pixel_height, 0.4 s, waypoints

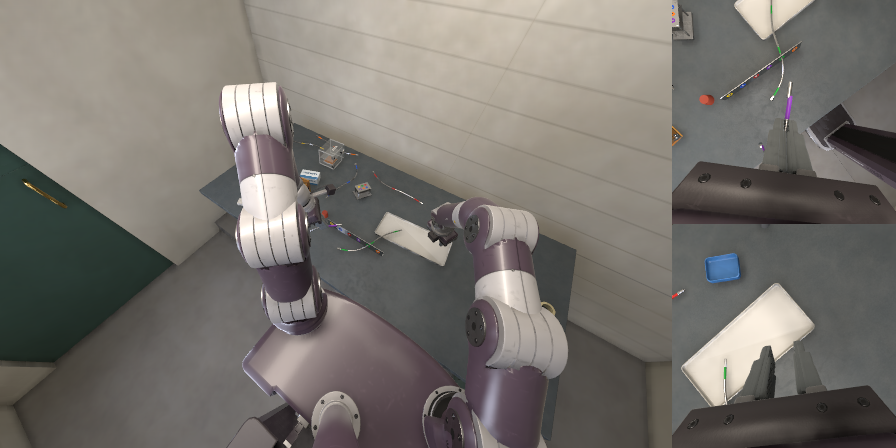R 396 742 428, 33 93 18, 47 0 -88, 26. L -43 638 426, 37 93 6, 14 1 -99, 4. Base. Camera 906, 0 83 56, 100 0 0

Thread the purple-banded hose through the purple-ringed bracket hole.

R439239164501500500500 L323224269500500500496 B506386499
